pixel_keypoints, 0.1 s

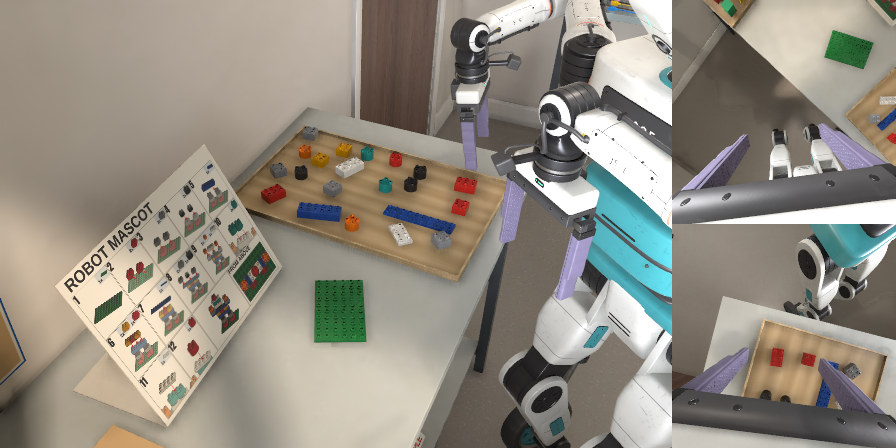R 312 -170 1596, 17 80 57, -33 59 -73, 128. L 299 56 1085, 0 78 63, -42 -57 71, 128. Base. Camera 1001, 0 -78 -63

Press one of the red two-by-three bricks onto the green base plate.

R636311500643365491635403509 L711458500 B500500500
